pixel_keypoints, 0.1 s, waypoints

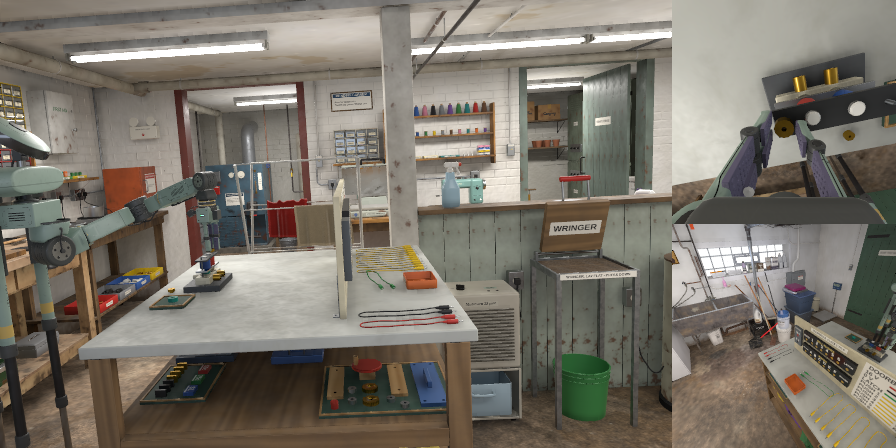R -472 82 1981, 6 99 13, -26 14 -95, 30. Base. Camera 1316, -6 -99 -13

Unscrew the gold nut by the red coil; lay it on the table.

R372484500377530498373533503
